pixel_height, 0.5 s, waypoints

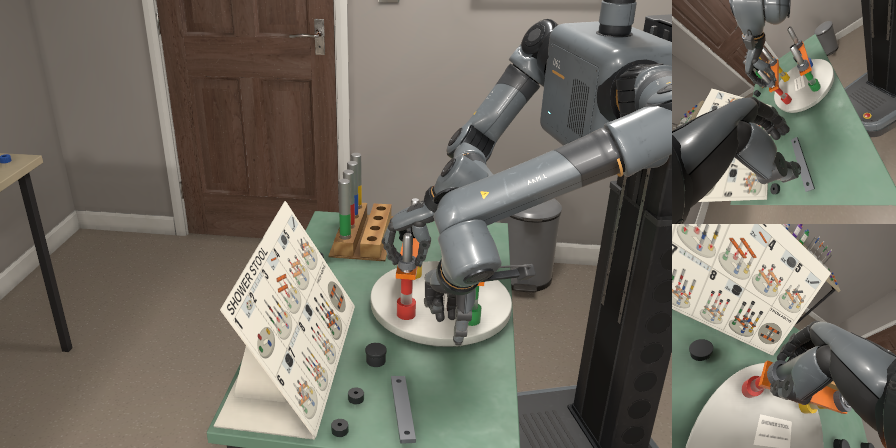R 131 742 1269, 1 100 1, -92 1 39, 31, tips 16 22 123, 26 69 124, 6 70 124, -14 43 56. L 176 684 951, 0 100 0, 15 0 -99, 49, tips 17 -14 123, 27 -79 125, 6 -79 125, -13 -40 67. Base. Camera 916, -1 46 89, 100 3 0

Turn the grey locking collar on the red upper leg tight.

R406257173500469500512t500492499i501507500m500507500r500499502 L451323232500500500501t500500500i500500500m500500500r500500500 B500500500
